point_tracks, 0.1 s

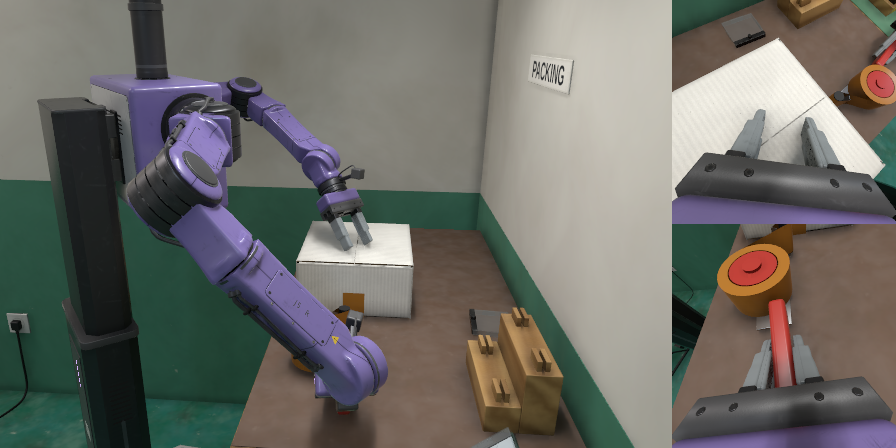R 7 279 954, -8 38 92, 99 -2 10, 26. L 48 40 1283, 40 89 -22, -77 20 -60, 50. Base. Camera 601, 1 -95 -32
0: (346.0, 376.9, 0.843)
1: (325.5, 386.1, 0.951)
2: (352.2, 384.8, 0.956)
10: (334.9, 194.8, 1.310)
11: (344.3, 243.7, 1.262)
12: (366.9, 237.1, 1.304)
base: (0.000, 0.000, 0.000)

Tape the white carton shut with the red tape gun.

0: (365.0, 348.2, 0.826)
1: (342.2, 358.3, 0.935)
2: (363.4, 359.6, 0.938)
10: (335.3, 196.0, 1.311)
11: (344.7, 244.9, 1.263)
12: (367.3, 238.2, 1.306)
